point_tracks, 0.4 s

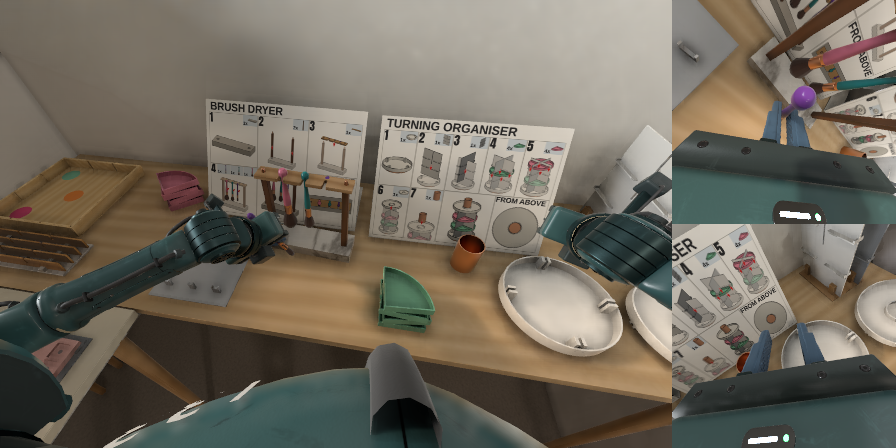R 405 8 498, 45 -9 89, 83 41 -38, 37. L -126 32 613, 23 7 97, 84 -52 -17, 9. Base. Head 10 46. Camera 575, 0 -70 -72
0: (594.0, 236.7, 0.392)
1: (551.5, 220.7, 0.509)
2: (589.1, 234.6, 0.487)
10: (245.3, 237.0, 0.496)
11: (281.1, 234.8, 0.610)
12: (270.1, 241.7, 0.615)
base: (0.000, 0.000, 0.000)
head: (0.167, 0.799)

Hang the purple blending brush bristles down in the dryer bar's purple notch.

0: (593.9, 236.7, 0.392)
1: (551.4, 220.7, 0.509)
2: (588.9, 234.6, 0.488)
10: (271.5, 226.0, 0.493)
11: (300.2, 229.4, 0.608)
12: (291.2, 231.5, 0.612)
head: (0.164, 0.798)
